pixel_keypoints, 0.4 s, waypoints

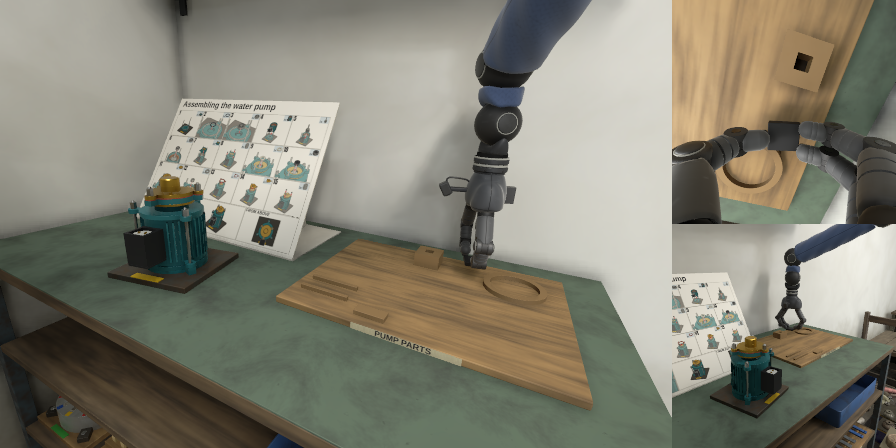R 278 72 675, -3 95 31, 26 -29 92, 32, tips 0 -28 159, 15 26 160, -15 26 160. Base. Camera 303, 4 -95 -30

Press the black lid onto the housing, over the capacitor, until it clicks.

R647460498638553508636542488t500505498i500496499m500495498 B500500500
